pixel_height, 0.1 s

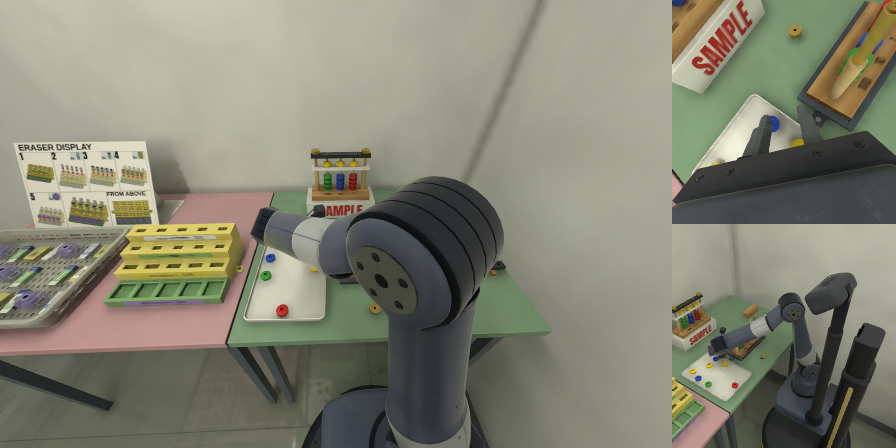R -40 474 454, 40 77 50, 78 0 -63, 38. Base. Camera 539, 0 65 76, 100 0 0

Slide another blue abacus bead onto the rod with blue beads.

R316240063501507500500 B500500500
